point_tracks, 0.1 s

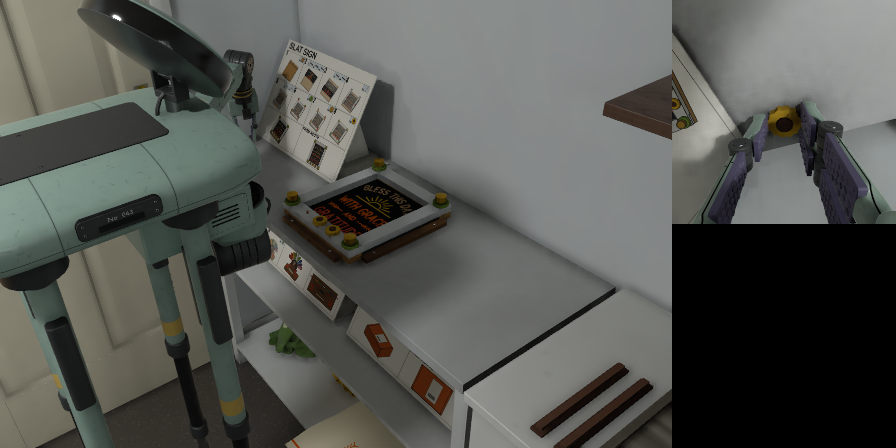R -270 -265 1931, -1 71 70, -96 18 -20, 31. Base. Camera 848, -5 -83 -55
0: (241.6, 101.1, 1.847)
1: (253.6, 133.5, 1.936)
2: (236.9, 136.1, 1.926)
base: (0.000, 0.000, 0.000)

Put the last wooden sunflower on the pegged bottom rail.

0: (240.6, 93.8, 1.832)
1: (251.9, 127.0, 1.921)
2: (237.1, 129.2, 1.912)
